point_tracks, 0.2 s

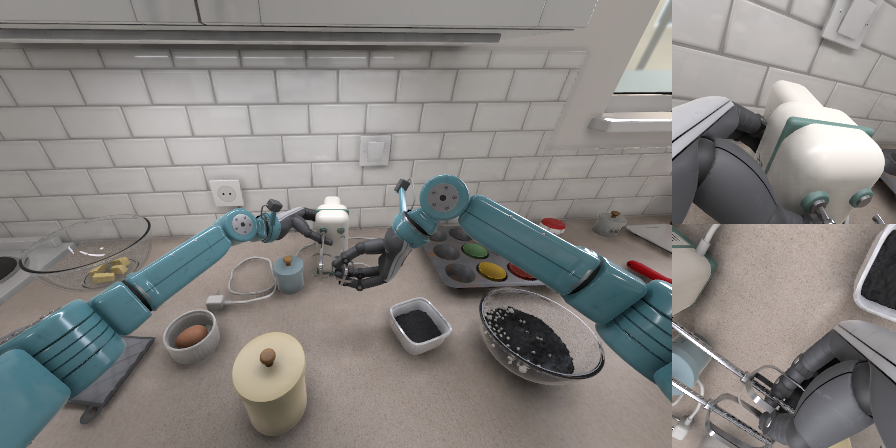R 9 85 484, -96 22 18, 28 86 43, 2, tips 16 35 123, 20 53 125, 4 51 124. L -21 19 639, 88 40 25, 0 52 -85, 67, tips 16 -7 125, 21 -90 126, 4 -90 125. Base. Head 0 31. Camera 467, 0 -85 -52
0: (403.9, 255.5, 0.463)
1: (338.0, 263.5, 0.480)
2: (341.2, 272.7, 0.489)
3: (0.016, 0.035, 0.123)
4: (0.020, 0.053, 0.125)
5: (0.004, 0.051, 0.124)
10: (281.4, 211.0, 0.610)
11: (326.2, 241.0, 0.602)
12: (327.1, 221.6, 0.677)
13: (0.016, -0.007, 0.125)
14: (0.021, -0.090, 0.126)
15: (0.004, -0.090, 0.125)
base: (0.000, 0.000, 0.000)
head: (0.002, 0.548)

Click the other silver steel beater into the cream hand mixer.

0: (403.9, 254.8, 0.463)
1: (338.2, 263.2, 0.480)
2: (341.0, 271.5, 0.489)
3: (0.017, 0.045, 0.121)
4: (0.020, 0.044, 0.121)
5: (0.004, 0.050, 0.123)
10: (281.9, 211.0, 0.609)
11: (326.8, 239.3, 0.608)
12: (327.5, 223.1, 0.669)
13: (0.019, -0.054, 0.113)
14: (0.021, -0.067, 0.125)
15: (0.005, -0.070, 0.122)
